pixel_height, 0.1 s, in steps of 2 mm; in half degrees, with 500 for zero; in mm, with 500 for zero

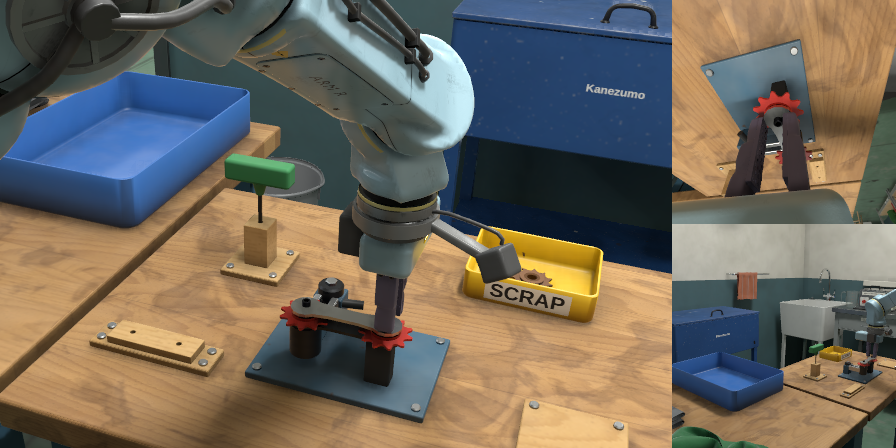R 58 385 542, 0 100 0, -34 0 -94, 16. Camera 1272, 2 48 88, 100 -4 0

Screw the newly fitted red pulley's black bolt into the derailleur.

R386312443501482500500
